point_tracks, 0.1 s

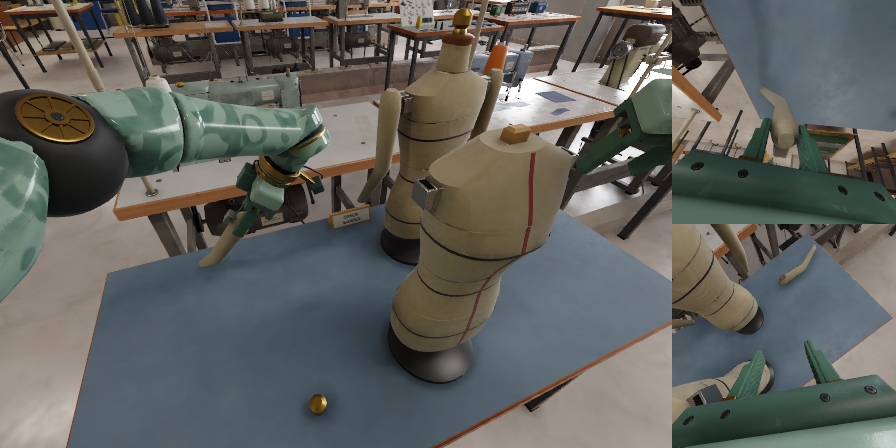R 362 -78 387, 4 33 94, 100 4 -5, 56. L -176 -4 553, -59 64 49, 11 67 -74, 36. Base. Head -2 41. Camera 559, 0 -75 -66
0: (723.4, 95.9, 0.274)
1: (582.8, 162.3, 0.389)
2: (643.5, 164.1, 0.385)
10: (271.8, 174.5, 0.494)
11: (238.8, 231.2, 0.533)
12: (242.4, 211.3, 0.573)
base: (0.000, 0.000, 0.000)
head: (-0.030, 0.720)

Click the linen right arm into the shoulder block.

0: (723.8, 95.8, 0.273)
1: (582.9, 162.2, 0.389)
2: (643.8, 164.0, 0.385)
10: (271.5, 171.7, 0.490)
11: (238.5, 227.1, 0.532)
12: (241.5, 210.8, 0.566)
